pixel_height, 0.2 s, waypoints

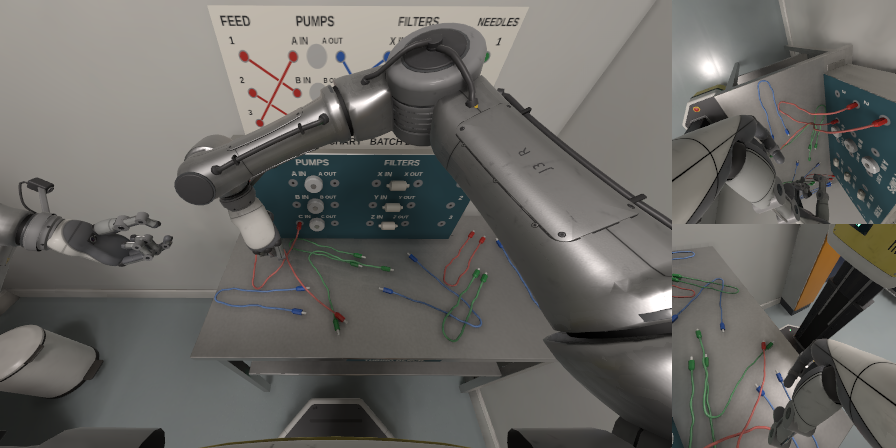R -146 428 356, -1 89 45, 42 41 -81, 17, tips 16 28 122, 17 74 123, 7 47 80, -11 43 71. L -355 346 311, 95 0 30, 0 -100 0, 17, tips 16 -28 122, 17 -74 123, 7 -47 80, -11 -44 71. Base. Head 0 46. Camera 686, 0 72 69, 100 0 0

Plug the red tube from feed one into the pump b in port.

R289257227485531493501t500499500i500500500m499500500r500501499 L164230339500500500501t500500500i500500500m500500500r500500500 B500500500
